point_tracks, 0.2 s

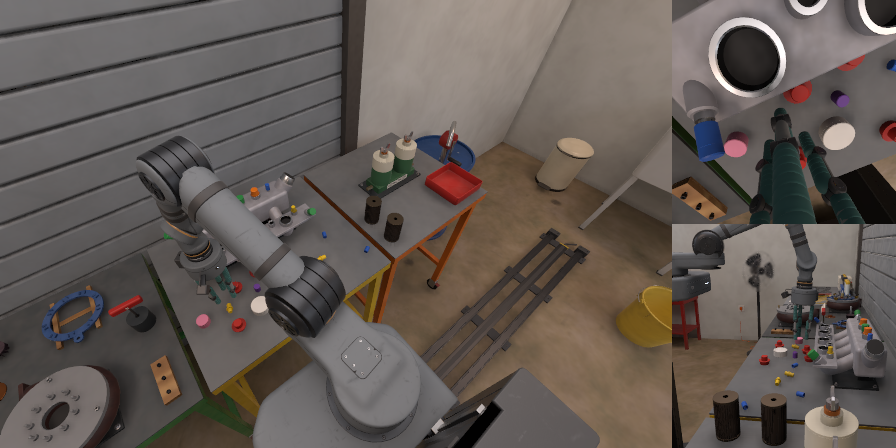R -334 207 892, 4 69 72, 56 -61 56, 38. Base. Camera 1716, 0 -65 -76
0: (209.6, 269.1, 0.805)
1: (215.7, 299.5, 0.876)
2: (230.5, 285.3, 0.908)
base: (0.000, 0.000, 0.000)

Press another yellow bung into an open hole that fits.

0: (211.2, 271.7, 0.813)
1: (216.9, 301.7, 0.884)
2: (231.5, 287.5, 0.916)
